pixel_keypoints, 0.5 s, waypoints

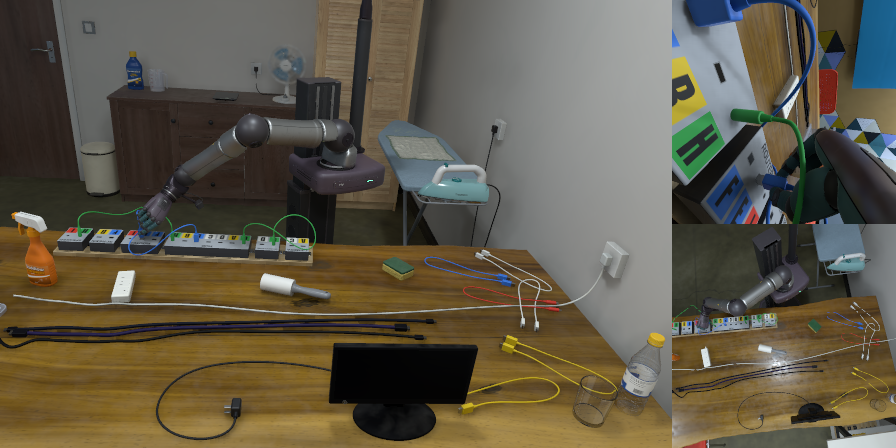R -652 21 1714, -76 60 24, 11 49 -87, 1, tips 16 36 124, 16 59 125, 7 45 62, -10 43 55, -22 42 50. Base. Camera 1647, 7 -90 -43

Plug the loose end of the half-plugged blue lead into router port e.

R331476501307508499307510504t503535483i507466482m500499500r500500500l500500500 B500500500
